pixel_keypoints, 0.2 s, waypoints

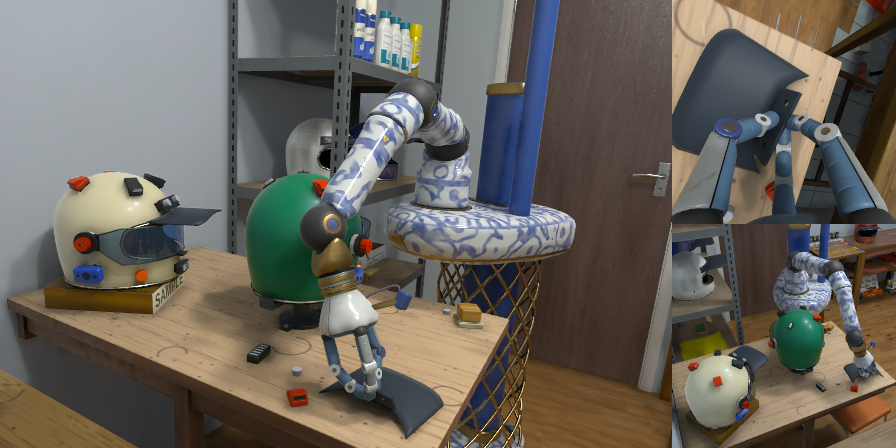R 46 248 706, 26 96 -9, -65 11 -76, 3, tips 0 -16 146, 6 5 147, -5 2 146. Base. Camera 429, 5 -98 -21

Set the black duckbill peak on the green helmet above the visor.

R509621498533733495526741500t500511495i484489489m514492491
